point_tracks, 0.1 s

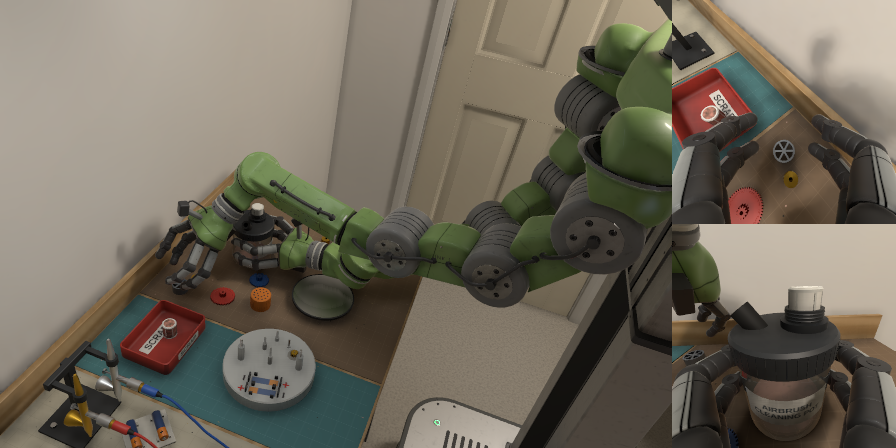R -190 30 1213, -93 -22 30, 38 -53 76, 73, tips 18 -44 146, 18 45 146, -18 46 146, -18 -45 146. L -320 87 1093, -68 72 15, -47 -58 67, 60, tips 18 38 147, 18 -38 147, -18 -38 146, -18 38 146. Base. Camera 828, 12 -79 -60
0: (297.7, 249.6, 1.177)
1: (237.1, 248.5, 1.178)
2: (258.2, 225.3, 1.249)
3: (0.018, -0.044, 0.146)
4: (0.018, 0.045, 0.146)
5: (-0.018, 0.046, 0.146)
6: (-0.018, -0.045, 0.146)
10: (212.2, 223.7, 1.075)
11: (167.3, 254.7, 1.119)
12: (178.3, 280.5, 1.066)
13: (0.018, 0.038, 0.147)
14: (0.018, -0.038, 0.147)
15: (-0.018, -0.038, 0.146)
16: (-0.018, 0.038, 0.146)
base: (0.000, 0.000, 0.000)

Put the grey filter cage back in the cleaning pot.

0: (297.7, 249.8, 1.177)
1: (238.9, 246.8, 1.183)
2: (256.6, 227.4, 1.243)
3: (0.018, -0.014, 0.141)
4: (0.019, -0.001, 0.133)
5: (-0.017, 0.000, 0.133)
6: (-0.017, 0.001, 0.132)
10: (212.3, 225.0, 1.078)
11: (168.1, 257.2, 1.120)
12: (177.9, 280.3, 1.072)
13: (0.018, 0.032, 0.147)
14: (0.018, -0.032, 0.147)
15: (-0.018, -0.033, 0.146)
16: (-0.018, 0.033, 0.146)
